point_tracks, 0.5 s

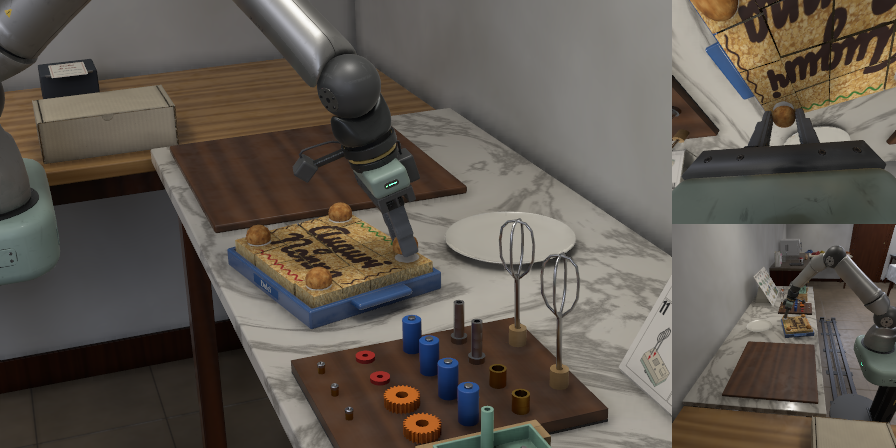R 87 20 1435, 32 84 44, -25 -37 89, 33. Base. Camera 1441, -5 -92 -38
0: (373.9, 158.8, 1.382)
1: (408.5, 246.5, 1.411)
2: (395.9, 230.8, 1.459)
base: (0.000, 0.000, 0.000)

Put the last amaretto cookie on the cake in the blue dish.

0: (374.3, 164.4, 1.386)
1: (408.9, 251.7, 1.414)
2: (396.6, 236.5, 1.461)
